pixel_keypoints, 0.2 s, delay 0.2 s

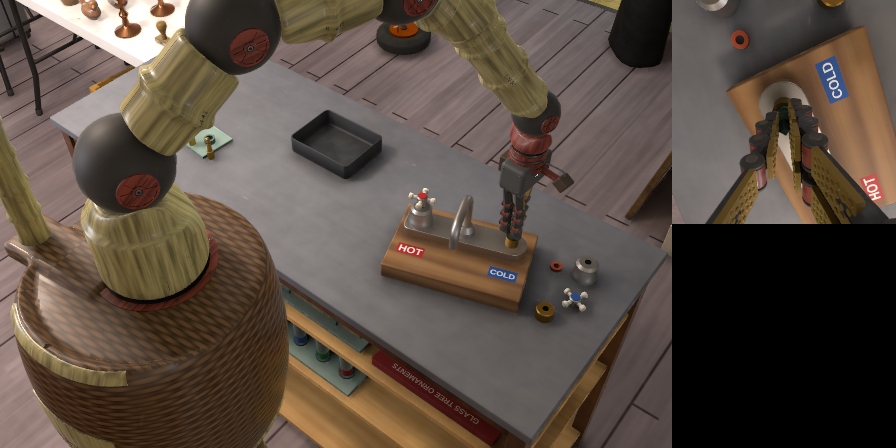R 351 2 1455, 4 69 72, -70 54 -47, 9. Base. Camera 1178, -4 -69 -72

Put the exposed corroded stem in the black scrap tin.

R686429496682497490672496501 B500500500
